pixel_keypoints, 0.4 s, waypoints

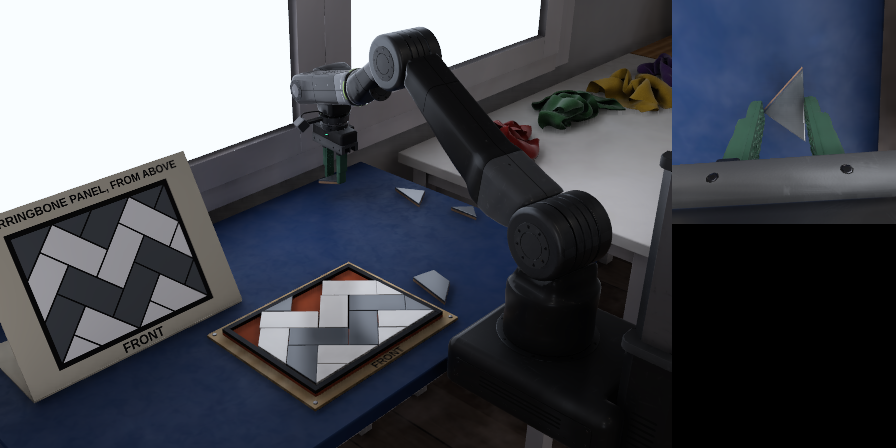R -2 -113 1992, 1 88 47, -61 -37 70, 34. Base. Camera 903, -1 -88 -47

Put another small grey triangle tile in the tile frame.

R503381447506463447501449449 B500500500
